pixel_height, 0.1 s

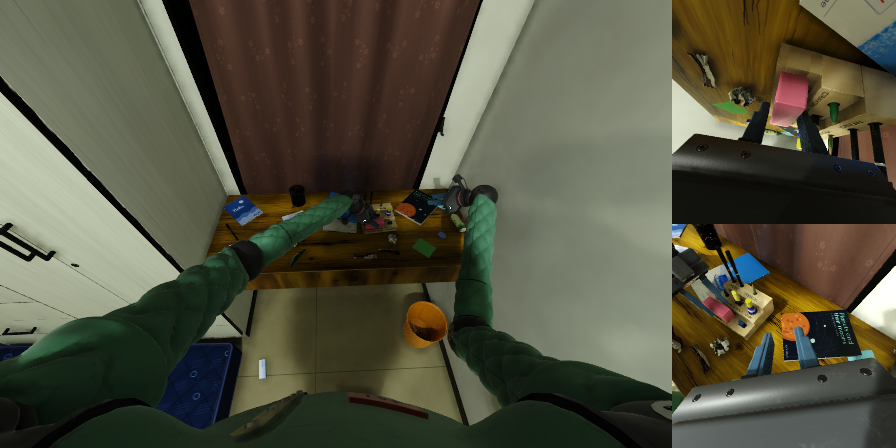R 419 728 764, -55 61 58, 61 -18 77, 29. L 180 849 743, 64 76 9, -15 0 99, 39. Base. Camera 911, 0 76 65, 100 0 0

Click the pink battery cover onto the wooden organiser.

R432199183 L373220068500500500505 B500500500
